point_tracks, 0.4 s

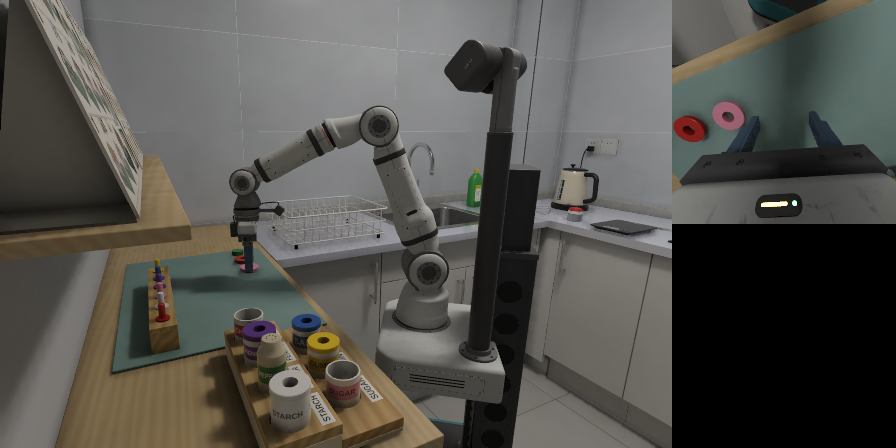R -239 105 1077, 0 97 23, 19 23 -96, 70. Base. Camera 435, 0 -97 -24
0: (246.3, 218.7, 1.049)
1: (248.8, 256.0, 1.120)
2: (248.1, 266.5, 1.034)
base: (0.000, 0.000, 0.000)

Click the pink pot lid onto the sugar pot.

0: (245.5, 218.2, 1.139)
1: (247.8, 252.6, 1.210)
2: (247.1, 262.2, 1.124)
